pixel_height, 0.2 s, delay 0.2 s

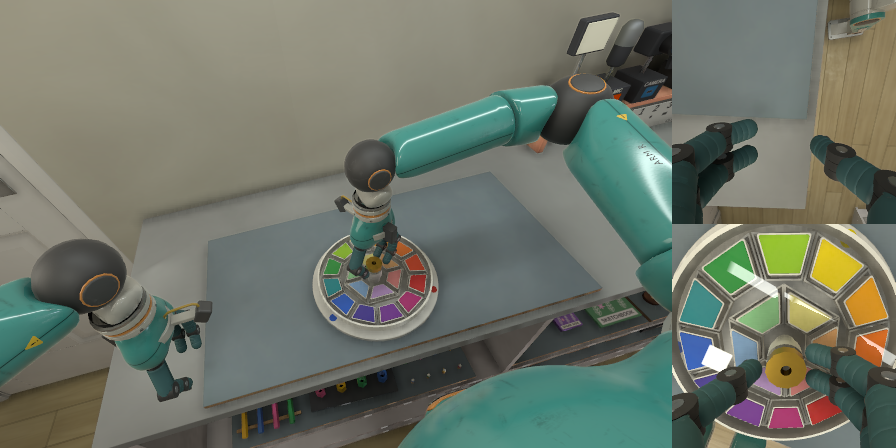R 25 511 362, 1 100 1, 69 -2 73, 34, tips 0 -26 145, 12 25 147, -12 25 147. L -270 473 173, -1 100 0, 24 0 -97, 41, tips 0 30 145, 12 -29 146, -12 -29 146. Base. Camera 591, -7 73 68, 100 9 0

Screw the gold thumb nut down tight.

R373262080501403501501t500500500i500499500m500499500 L185361118500500500499t500500500i500500500m500500500 B500500500
